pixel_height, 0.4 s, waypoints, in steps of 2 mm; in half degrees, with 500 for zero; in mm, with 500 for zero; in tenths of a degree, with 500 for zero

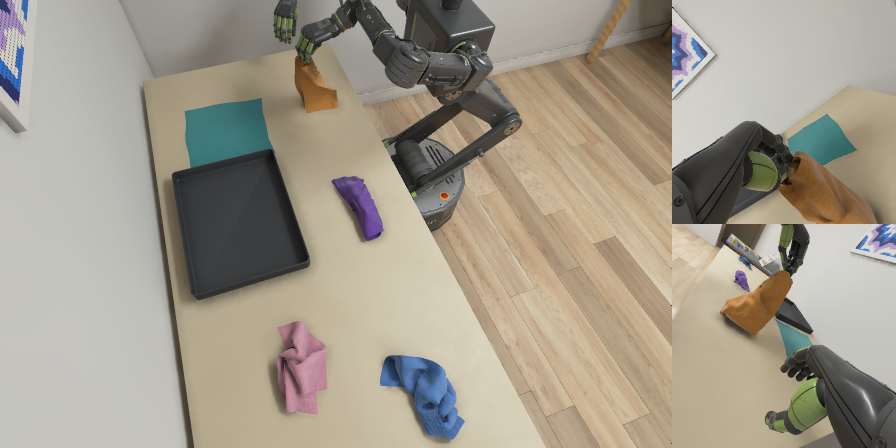R -167 946 1416, -4 96 -26, -19 -26 -95, 61, tips 15 9 125, 21 85 125, 4 85 125, -13 85 122, -27 87 109. L -93 822 1130, -37 92 -12, 87 39 31, 0, tips 14 -47 121, 22 -57 126, 4 -54 123, -12 -52 122, -28 -54 109. Base. Camera 1835, 0 85 52, 100 0 0

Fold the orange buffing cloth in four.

R290035445501501500501t500500500i500500500m500500500r500500500l500501500 L301041531496500510500t503489495i499510496m500501500r500500500l500498500 B500500500
